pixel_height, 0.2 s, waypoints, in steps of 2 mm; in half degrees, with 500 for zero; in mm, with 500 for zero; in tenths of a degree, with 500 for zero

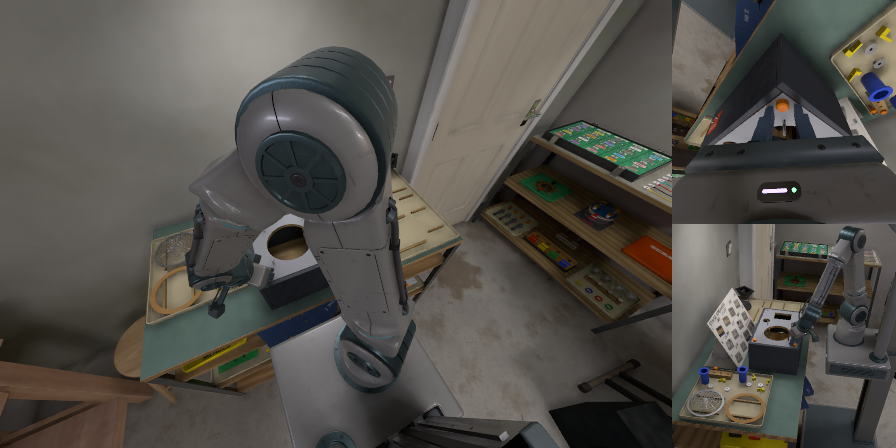R -197 563 287, 13 91 39, -96 1 29, 28. Base. Camera 1598, 0 77 64, 100 0 0

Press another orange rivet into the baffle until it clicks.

R260269524498503501500 B500500500
